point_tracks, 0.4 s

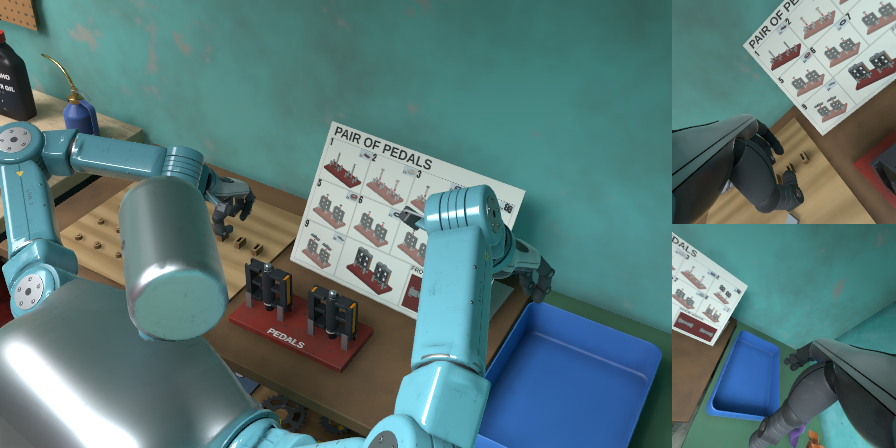R 213 107 1031, -1 80 61, 83 -33 45, 96, tips 15 -12 123, 21 106 124, 4 106 125. L -195 5 1555, 2 77 63, -52 55 -66, 16, tips 17 -25 107, 17 -68 108, 6 -43 74. Base. Camera 1067, 1 -80 -60
0: (512.9, 232.9, 0.958)
1: (465.5, 323.2, 1.005)
2: (531.3, 289.4, 1.057)
3: (0.015, -0.012, 0.123)
4: (0.021, 0.106, 0.124)
5: (0.004, 0.106, 0.125)
10: (229.0, 175.9, 1.480)
11: (229.6, 230.8, 1.544)
12: (240.6, 220.8, 1.567)
13: (0.017, -0.025, 0.107)
14: (0.017, -0.068, 0.108)
15: (0.006, -0.043, 0.074)
base: (0.000, 0.000, 0.000)

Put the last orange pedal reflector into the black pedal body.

0: (512.7, 232.7, 0.958)
1: (465.4, 323.0, 1.005)
2: (531.3, 289.2, 1.057)
10: (203.8, 159.5, 1.552)
11: (205.2, 212.5, 1.617)
12: (216.0, 203.1, 1.640)
15: (0.006, -0.043, 0.075)
